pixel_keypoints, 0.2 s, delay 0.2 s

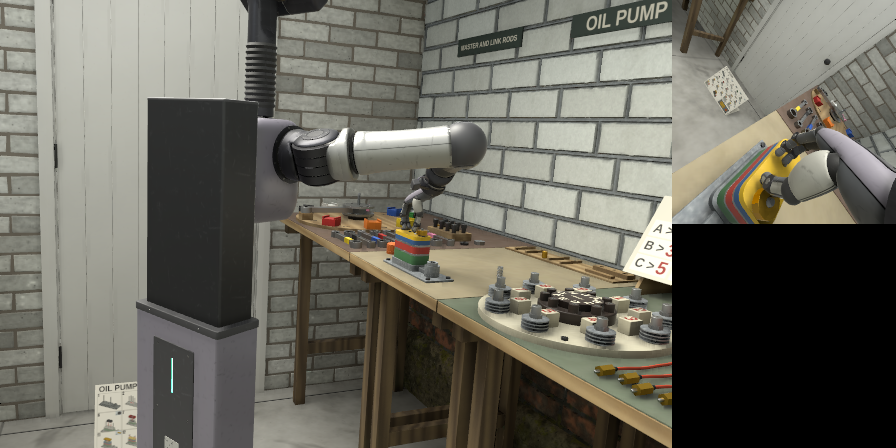R 200 9 1512, -5 99 16, -47 -17 87, 27, tips 18 24 103, 20 63 105, 5 63 105, -8 34 56. Base. Camera 1203, 6 -99 -16

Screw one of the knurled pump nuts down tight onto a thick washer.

R584435506587506503575501507t493494500i500500500m500500500r500500500
